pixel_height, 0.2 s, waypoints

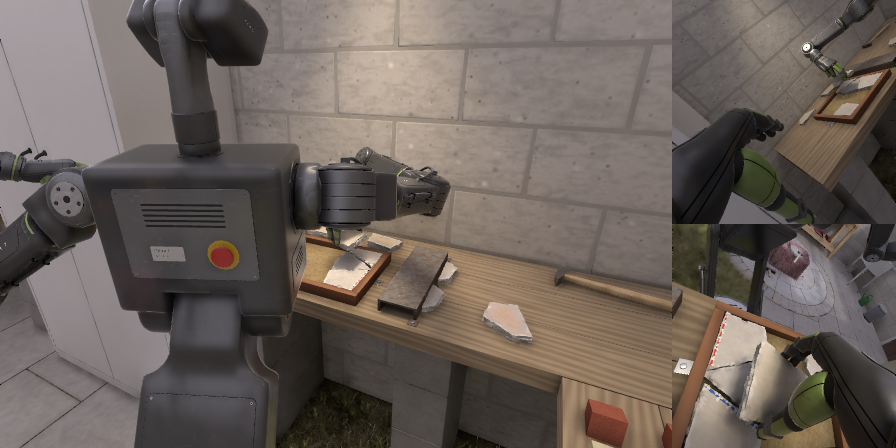R 21 492 1029, 1 100 -1, -74 0 -67, 80, tips 15 -2 126, 24 94 126, 7 92 125, -10 42 56, -22 42 51. L -623 320 913, 41 88 24, -76 47 -44, 96, tips 15 12 123, 21 -106 124, 4 -106 125, -13 -107 122, -28 -104 102. Base. Camera 603, -1 41 91, 100 2 0

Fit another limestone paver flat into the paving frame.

R331233110500477501485t501539499i499478500m499479497r500500500l501499500 L085197283500500500500 B500500500
